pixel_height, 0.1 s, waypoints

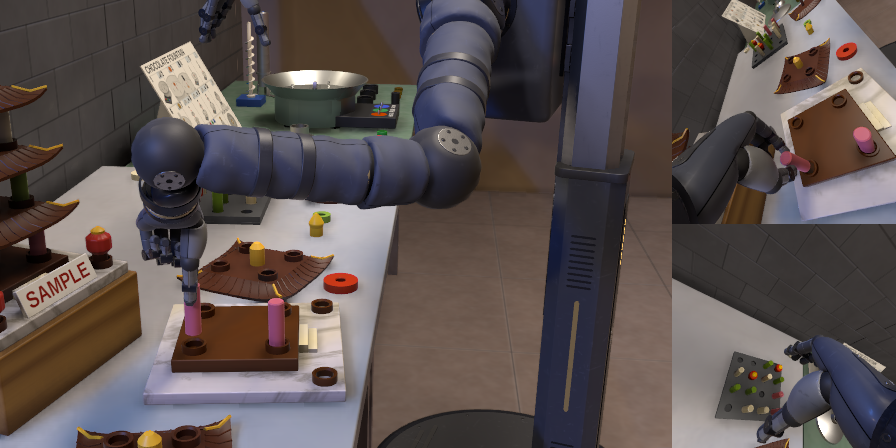R -176 204 1531, 0 100 0, -93 0 37, 96, tips 15 -12 123, 21 106 124, 4 106 125, -13 107 122, -28 104 102. L -175 424 957, 0 100 0, 19 0 -98, 6, tips 15 -32 124, 15 -62 125, 7 -44 65, -10 -42 57, -22 -41 52. Base. Camera 540, 0 34 94, 100 0 0

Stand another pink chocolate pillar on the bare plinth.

R233037336 L187293109500500500494t500492498i501507498m500500500r500500500l501500500 B500500500
